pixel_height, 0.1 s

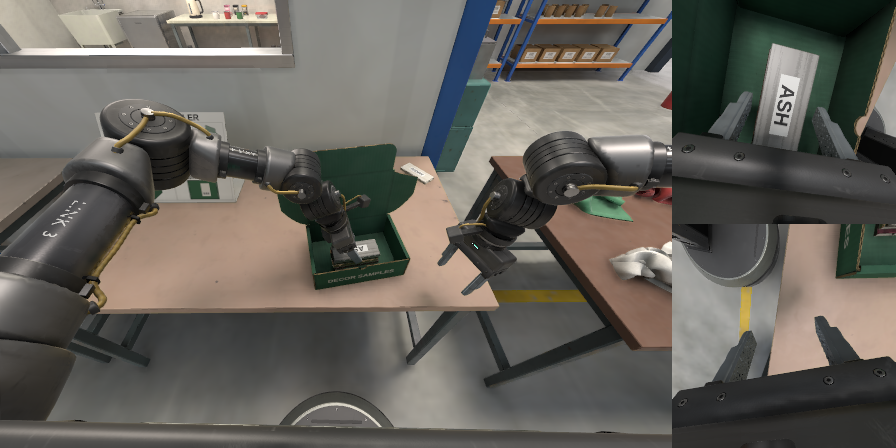R 270 484 279, -19 98 -9, -38 1 92, 70. L 49 544 402, 40 91 8, 19 0 -98, 72. Base. Head 1 48. Camera 607, 0 74 67, 100 0 0

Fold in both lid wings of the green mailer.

R448256145498502498460 L351238104501501501500 B500500500
